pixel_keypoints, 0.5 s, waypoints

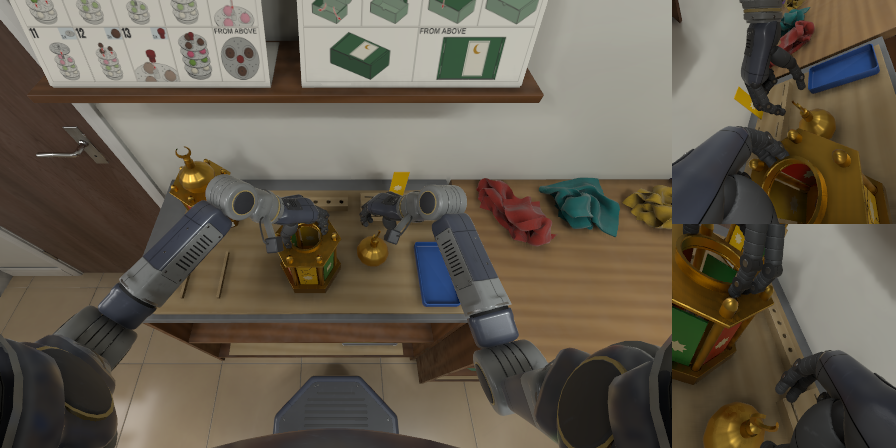R 107 11 775, 0 53 85, -70 -60 38, 48, tips 15 15 124, 24 78 125, 6 78 126, -10 40 66, -22 39 60. L -73 28 715, 0 54 84, -87 42 -27, 72, tips 15 -3 125, 24 -91 125, 6 -91 125, -10 -40 59, -21 -39 54. Base. Head 0 57. Camera 818, 0 -54 -84

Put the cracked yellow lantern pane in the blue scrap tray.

R546463499549516501531495497t500500500i500500500m500501500r500500500l501500500 L459426362448495384482472382t502462495i498519499m500519497r499499498l500499498 B500500500
